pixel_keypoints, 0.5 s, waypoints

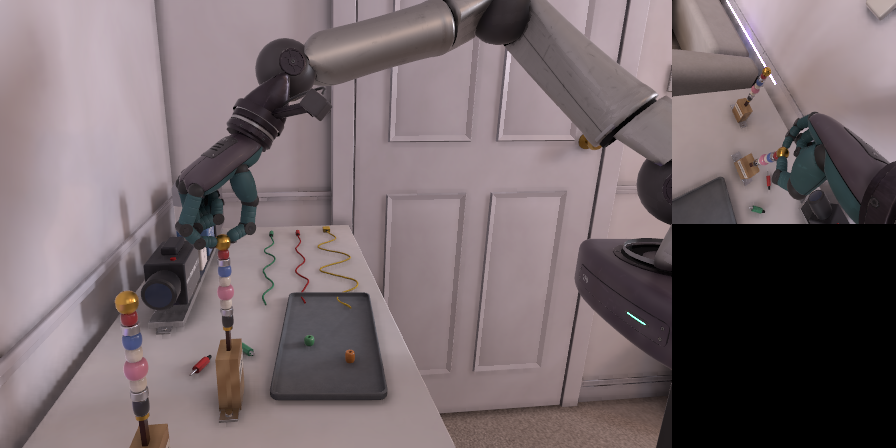R -141 28 559, 0 96 29, -77 19 -60, 5, tips 18 32 107, 19 60 108, 7 43 67, -10 40 59, -21 40 54. Base. Camera 401, 0 -96 -28

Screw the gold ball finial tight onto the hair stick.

R380388506394536484380533522t500506496i500492496m500501496r500501497l500502497 B500500500
